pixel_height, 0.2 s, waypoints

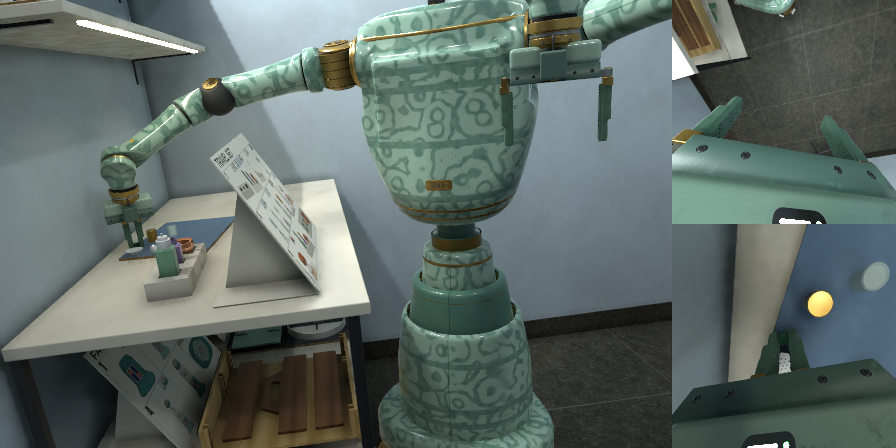R -552 347 1235, -8 98 16, 88 -1 48, 14. L 298 113 730, 0 100 0, 91 0 -40, 110. Base. Camera 369, -3 28 96, 99 11 0

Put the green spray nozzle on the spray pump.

R133228060500501500486 L553133257 B500500500
